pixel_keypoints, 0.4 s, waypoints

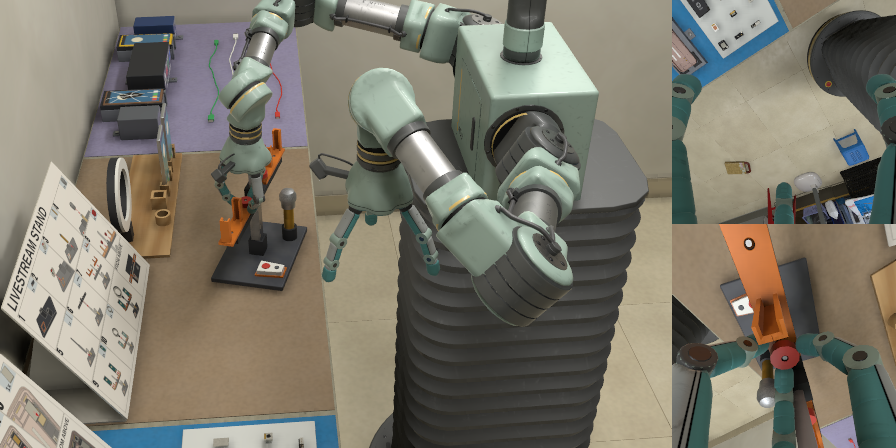R -175 -47 1741, -6 76 65, -53 -58 62, 27, tips 0 -23 147, 18 10 147, -18 10 147. L 59 38 1263, 1 81 59, -8 -58 81, 142, tips 0 82 147, 71 -41 147, -71 -41 147. Base. Camera 1959, -1 -81 -59

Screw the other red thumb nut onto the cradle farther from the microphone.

R412385502412471501408453499t500533481i463478469m535479471 L542432500534489500548594500 B500500500
